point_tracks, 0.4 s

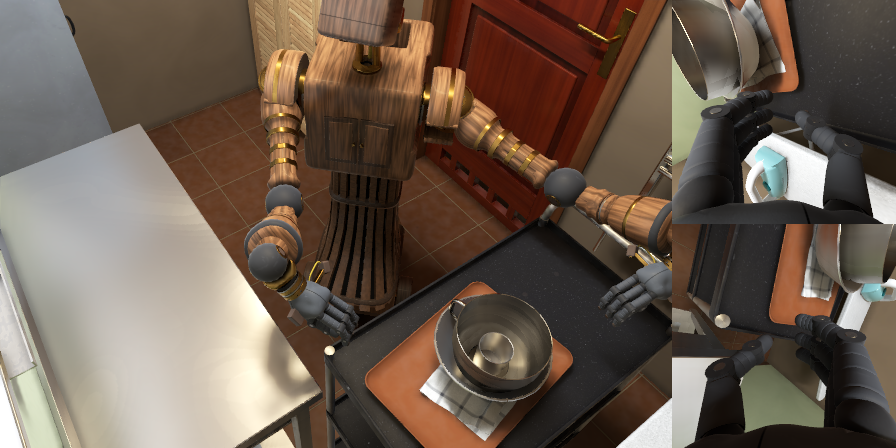R 10 230 1176, 62 66 43, 68 -18 -71, 25, tips 0 -23 145, 23 21 147, 0 20 146, -23 21 147. L 617 197 1207, -60 68 42, 72 23 66, 26, tips 0 23 145, 23 -21 147, 0 -21 146, -23 -21 146. Camera 1180, 0 -64 -77
0: (303.7, 296.4, 1.125)
1: (332.2, 330.7, 1.192)
2: (346.8, 329.9, 1.160)
3: (0.000, -0.023, 0.145)
4: (0.023, 0.021, 0.147)
5: (0.000, 0.020, 0.146)
6: (-0.023, 0.021, 0.147)
10: (661.6, 277.7, 1.157)
11: (619.3, 313.9, 1.222)
12: (611.4, 311.3, 1.193)
13: (0.000, 0.023, 0.145)
14: (0.023, -0.021, 0.147)
15: (0.000, -0.021, 0.146)
16: (-0.023, -0.021, 0.146)

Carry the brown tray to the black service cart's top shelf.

0: (304.1, 297.0, 1.126)
1: (332.5, 331.3, 1.194)
2: (347.3, 330.5, 1.161)
6: (-0.023, 0.020, 0.147)
10: (662.1, 278.9, 1.157)
11: (619.8, 315.1, 1.222)
12: (611.8, 312.6, 1.192)
14: (0.023, -0.022, 0.147)
16: (-0.023, -0.020, 0.146)
